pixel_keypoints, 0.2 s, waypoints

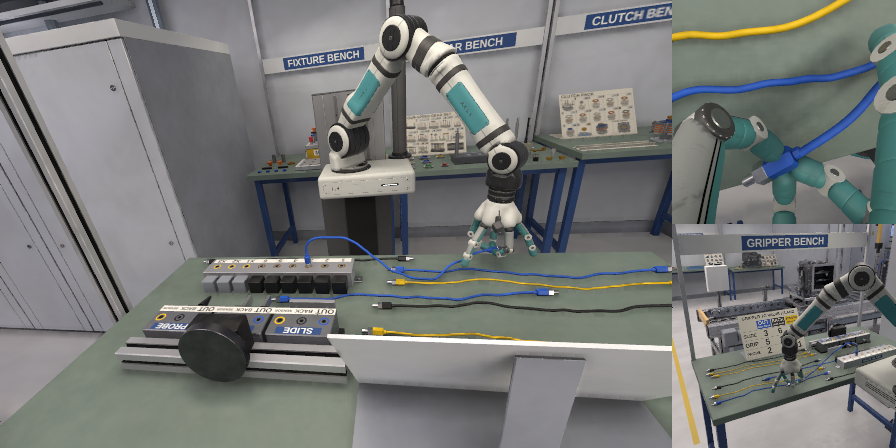R 413 75 810, 6 91 41, -16 -40 90, 11, tips 0 -14 132, 93 -30 143, 7 11 132, -7 11 131, -95 -31 142. Base. Camera 473, -11 -91 -41

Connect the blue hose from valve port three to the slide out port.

R653461484644528494640522481t500510493i495501502m495491493r504492494l504501502 B500500500
